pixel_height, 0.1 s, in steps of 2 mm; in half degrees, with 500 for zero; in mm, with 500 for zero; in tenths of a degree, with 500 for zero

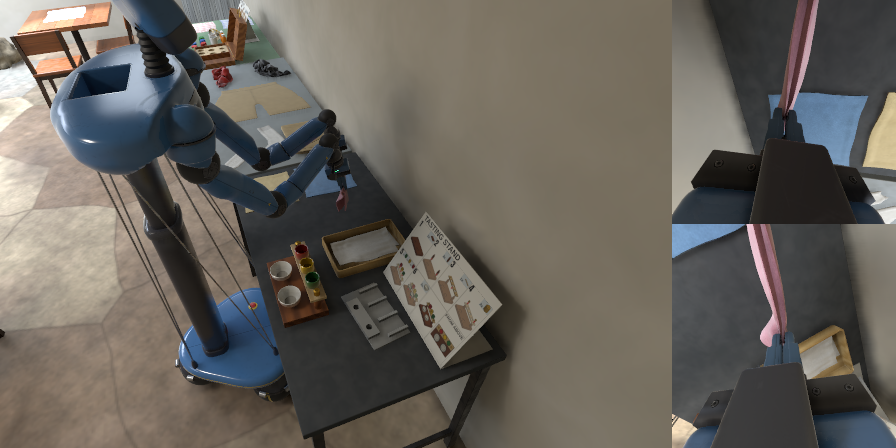R -2 1020 1328, 22 97 9, 97 -23 6, 5. L -12 1020 1499, 22 98 1, -97 22 -6, 7. Base. Camera 2015, -2 68 73, 100 3 0

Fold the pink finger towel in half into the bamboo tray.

R340182501503507499495 L340158501501508497498 B500500500
